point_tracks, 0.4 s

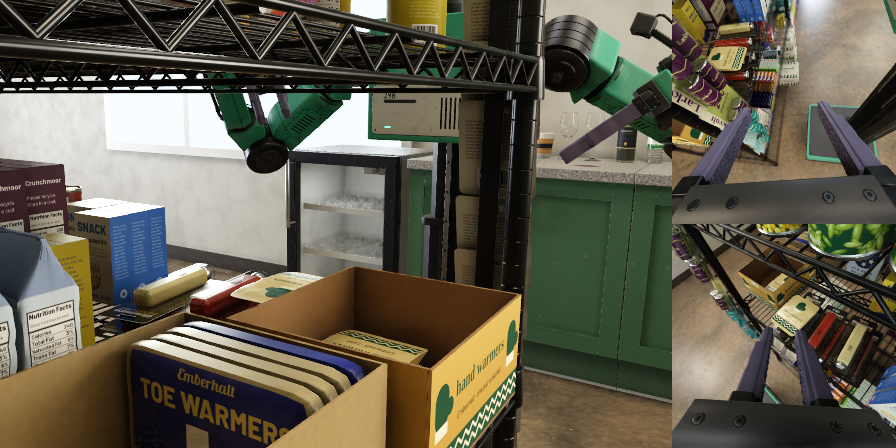R -92 -164 908, 26 73 -64, -96 26 -9, 26. L 304 -93 799, -74 55 39, 38 -13 91, 80. Camera 291, 1 -98 -19
0: (257.3, 64.8, 0.984)
1: (287.1, 107.2, 0.910)
2: (256.6, 115.0, 0.906)
10: (659.0, 92.4, 0.752)
11: (572.3, 150.0, 0.844)
12: (569.5, 152.1, 0.753)

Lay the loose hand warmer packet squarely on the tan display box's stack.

0: (282.5, 105.9, 0.938)
1: (316.1, 139.9, 0.849)
2: (286.8, 156.2, 0.852)
10: (659.3, 92.6, 0.751)
11: (572.5, 150.1, 0.844)
12: (569.7, 152.3, 0.753)
